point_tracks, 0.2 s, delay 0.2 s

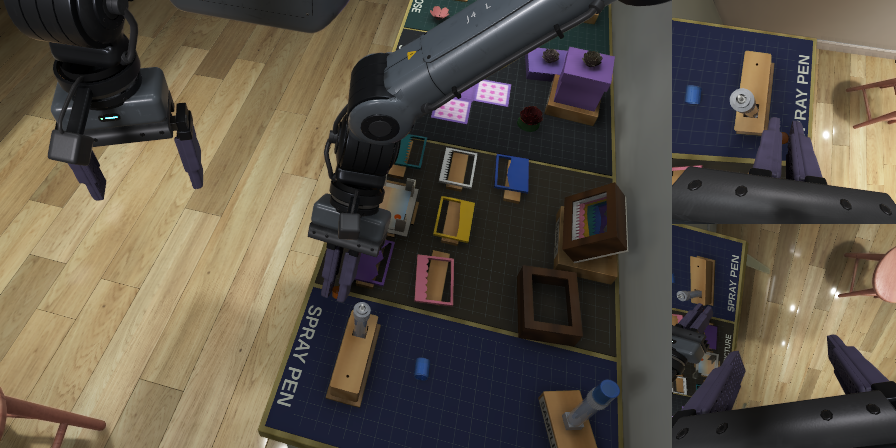R -203 -49 592, 2 61 80, -99 12 -7, 94. L 1 88 759, -18 90 39, -94 -28 20, 12. Base. Camera 752, 0 -59 -81
0: (106.5, 87.3, 0.497)
1: (199.1, 170.7, 0.596)
2: (91.5, 183.2, 0.588)
10: (352.4, 207.3, 0.712)
11: (324.6, 283.5, 0.762)
12: (346.5, 290.4, 0.756)
base: (0.000, 0.000, 0.000)

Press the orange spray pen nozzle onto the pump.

0: (106.6, 87.3, 0.497)
1: (199.1, 170.6, 0.596)
2: (91.4, 183.1, 0.588)
10: (381.4, 202.5, 0.647)
11: (348.8, 285.4, 0.698)
12: (363.4, 291.6, 0.692)
